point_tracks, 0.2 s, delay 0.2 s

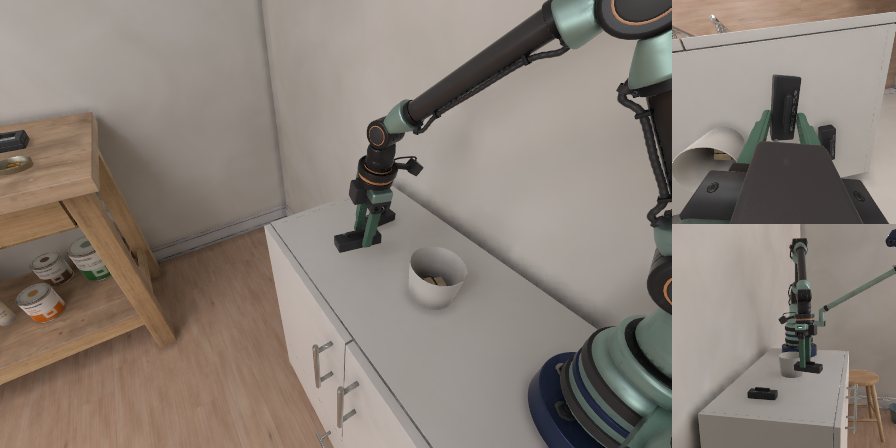R 57 20 652, -10 71 69, -31 -68 66, 37. Camera 518, 0 -78 -63
0: (372.2, 187.2, 0.568)
1: (367.2, 242.2, 0.633)
2: (357.2, 223.1, 0.671)

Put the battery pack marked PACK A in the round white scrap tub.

0: (384.7, 170.7, 0.545)
1: (383.7, 233.3, 0.594)
2: (382.9, 219.4, 0.632)
